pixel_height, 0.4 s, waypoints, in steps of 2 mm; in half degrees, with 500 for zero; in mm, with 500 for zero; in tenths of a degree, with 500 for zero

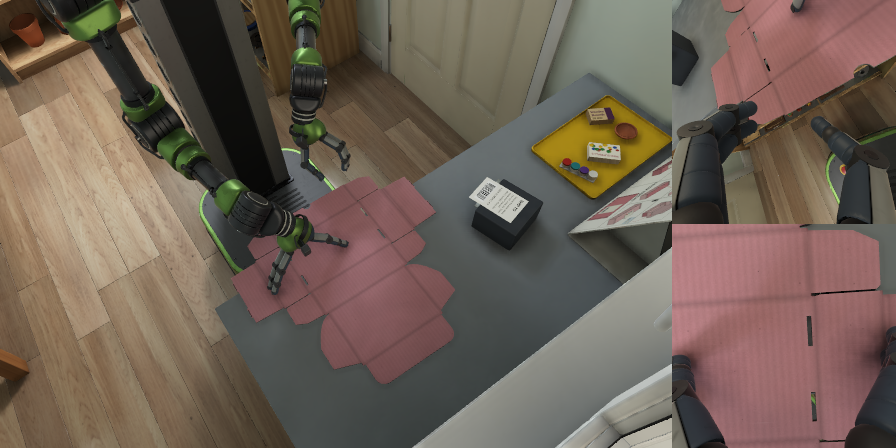R -164 1125 547, 21 91 -36, -83 -3 -55, 126, tips 0 -104 126, 12 102 129, -12 103 128. L -108 1072 806, 46 73 -51, -86 50 -5, 59, tips 0 39 145, 12 -37 147, -12 -37 147. Base. Camera 1845, -8 86 51, 100 9 0

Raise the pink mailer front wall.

R310270354501500500500t500504503i500500500m500494504 L334187365489514482501t500500500i500499500m500499500 B500500500
